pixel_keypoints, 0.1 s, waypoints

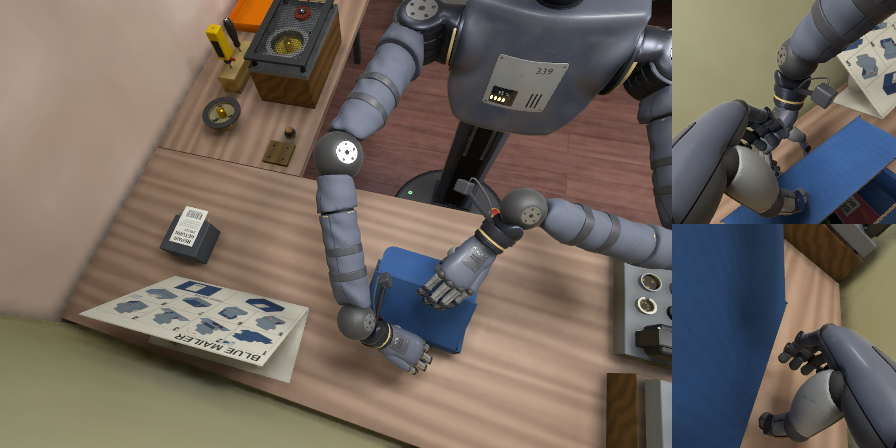R 163 284 794, 13 40 91, 90 35 -28, 60, tips 15 9 124, 21 84 126, 3 84 125, -13 84 121, -28 87 109. L 198 117 698, -28 45 85, 59 -61 52, 60, tips 15 -9 124, 21 -84 126, 4 -84 125, -13 -85 121, -28 -86 109. Base. Camera 929, -11 -39 -91

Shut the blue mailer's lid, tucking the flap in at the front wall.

R572667514554664511583683514t500500500i500499500m500500500r500500500 L629550501603561503585604497t500500500i500500500m500501500r500500500l500500500 B500500500
